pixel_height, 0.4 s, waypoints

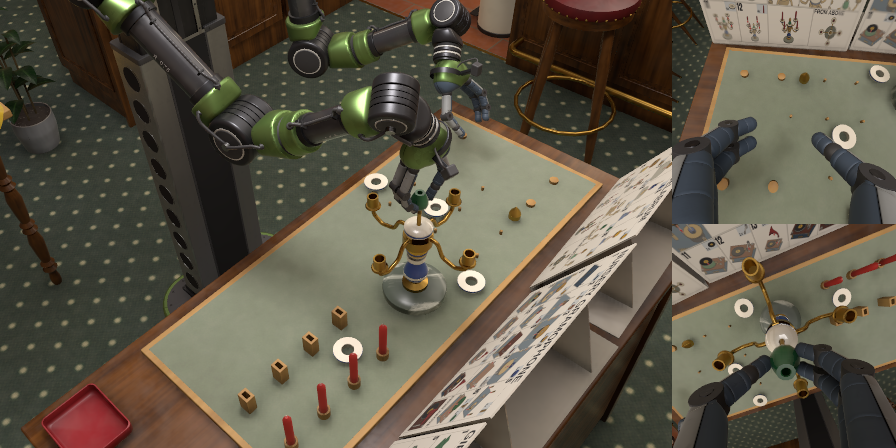R 115 837 865, -3 100 -3, -85 -4 -52, 25, tips 0 -21 145, 12 20 146, -12 20 146. L 264 950 1218, 41 82 -40, -70 0 -72, 59, tips 0 39 145, 12 -37 147, -12 -37 147. Base. Camera 1112, -3 72 69, 100 4 0

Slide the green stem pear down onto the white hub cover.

R419199270500500500485t500509497i500492498m500492498 L469122162500500500501t500500500i500500500m500500500 B500500500
